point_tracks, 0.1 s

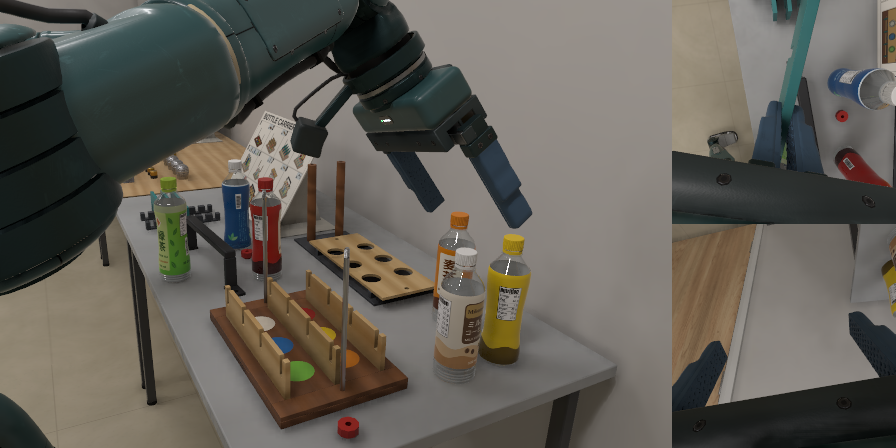R 117 -19 497, 55 76 35, -41 -13 90, 110. L -382 -203 1241, -6 82 57, 99 -2 13, 7. Base. Camera 1262, 2 -94 -33
0: (397.7, 87.8, 0.455)
1: (518.2, 209.2, 0.438)
2: (426.2, 195.6, 0.556)
10: (156.3, 79.0, 1.173)
11: (169.2, 131.3, 1.242)
12: (156.7, 131.3, 1.239)
base: (0.000, 0.000, 0.000)

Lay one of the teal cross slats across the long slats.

0: (397.7, 88.2, 0.454)
1: (518.1, 209.7, 0.438)
2: (426.1, 196.0, 0.556)
10: (162.2, 71.9, 1.114)
11: (175.4, 127.6, 1.182)
12: (165.9, 127.4, 1.182)
